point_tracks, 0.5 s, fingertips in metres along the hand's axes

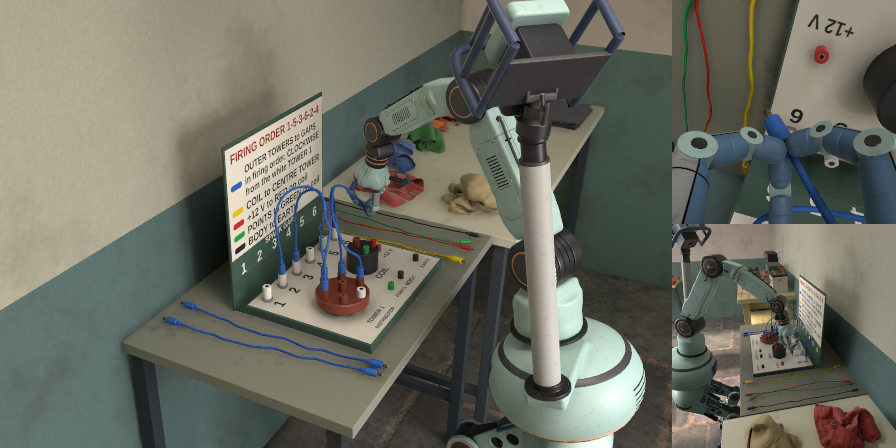R 81 -44 2038, -15 77 62, -68 38 -63, 3, tips 0 -7 131, 11 4 133, -10 2 134. Base. Camera 1048, 0 -89 -47
0: (372.6, 170.8, 1.964)
1: (367.5, 205.2, 2.046)
2: (362.0, 208.3, 2.031)
3 thumb: (0.000, -0.007, 0.131)
4 index: (0.011, 0.004, 0.133)
5 middle: (-0.010, 0.002, 0.134)
base: (0.000, 0.000, 0.000)

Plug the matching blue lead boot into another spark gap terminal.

0: (369.7, 174.4, 1.948)
1: (351.6, 214.5, 1.988)
2: (346.2, 213.2, 1.975)
3 thumb: (0.000, 0.000, 0.126)
4 index: (-0.004, -0.002, 0.122)
5 middle: (0.007, -0.004, 0.121)
